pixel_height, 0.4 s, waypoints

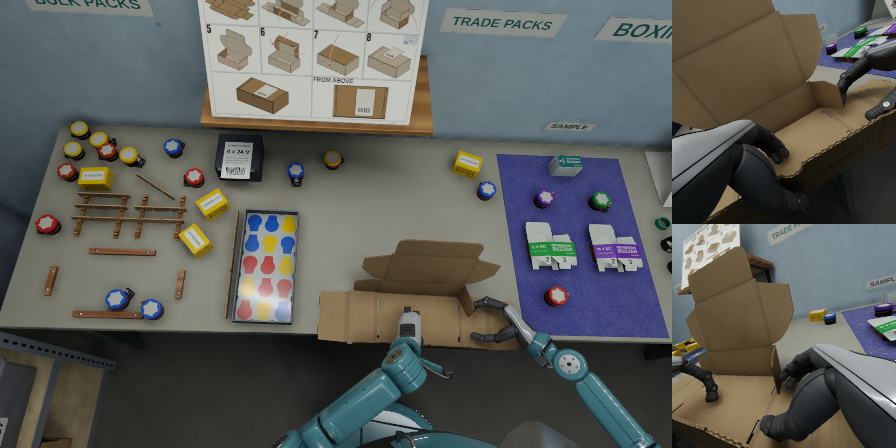R 399 1065 208, -84 53 4, 4 -1 100, 51, tips 15 14 124, 21 81 125, 4 79 125. L 247 1073 175, 28 96 -3, -1 -3 -100, 55, tips 15 -12 125, 21 -81 125, 4 -82 125. Base. Camera 1095, 5 92 40, 100 -5 0

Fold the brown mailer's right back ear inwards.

R457321030500496500499t500500500i500497500m500501500 L413337011497501500502t500499500i500499500m499495503 B500501500
